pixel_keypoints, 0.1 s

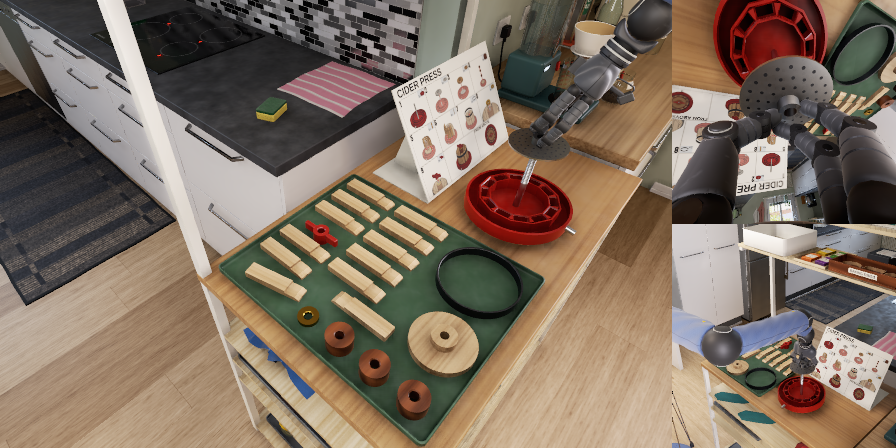R 447 -203 927, -45 62 64, -44 47 -77, 4, tips 0 -14 175, 15 29 179, -15 -5 172. Base. Camera 736, -1 -72 -69

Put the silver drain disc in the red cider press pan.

R748294503703360500702364505t500525488i500469488m500493496 B500500500
